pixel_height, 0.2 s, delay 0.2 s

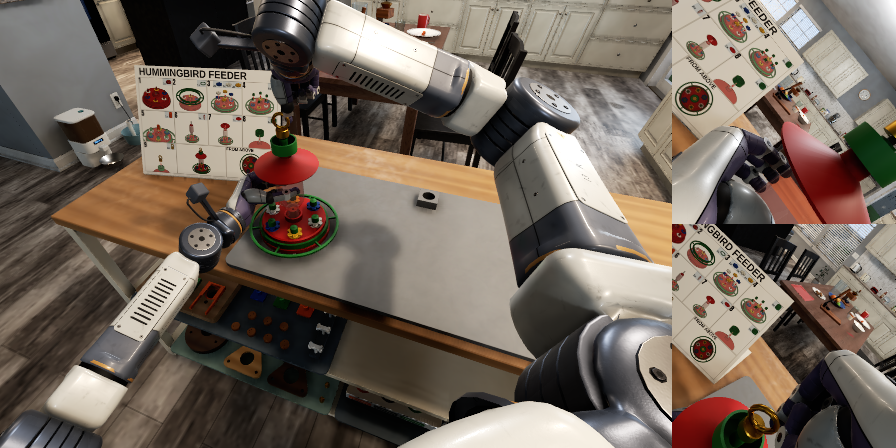R -83 250 542, -3 98 18, -10 -18 98, 0, tips 21 44 80, 17 49 125, 6 44 74, -10 40 67, -22 39 60. L -104 392 543, 90 0 43, 43 0 -90, 57, tips 15 -7 125, 21 -77 126, 4 -81 126, -12 -78 122, -28 -74 109. Base. Head -33 44. Camera 546, 0 69 72, 100 0 0

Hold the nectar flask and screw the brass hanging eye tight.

R290116296500407498500t500500500i500498499m500500500r500500500l500500500 L286181154500500500480t501474497i499511498m500508499r500503499l500499500 B500500500
